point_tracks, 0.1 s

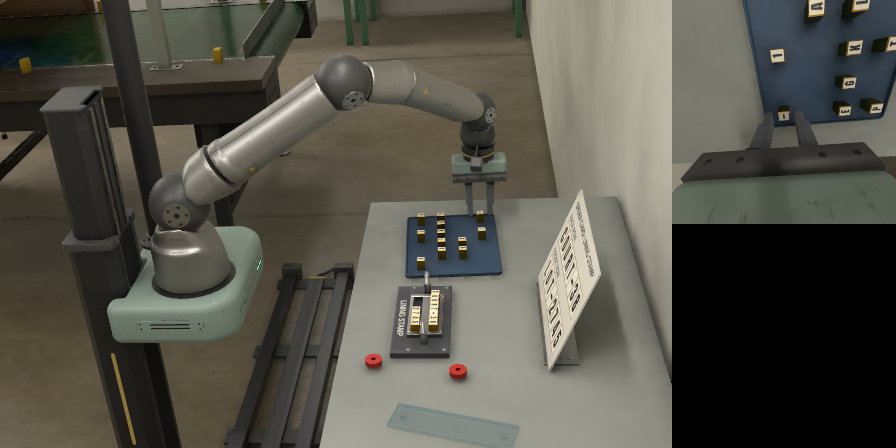R 309 -33 2048, 9 88 46, -99 4 12, 30. Base. Camera 977, -9 -88 -46
0: (477.7, 156.5, 1.992)
1: (490.7, 207.1, 2.045)
2: (467.2, 208.1, 2.051)
base: (0.000, 0.000, 0.000)

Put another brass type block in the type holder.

0: (477.6, 158.5, 1.994)
1: (490.8, 209.0, 2.047)
2: (467.3, 210.0, 2.053)
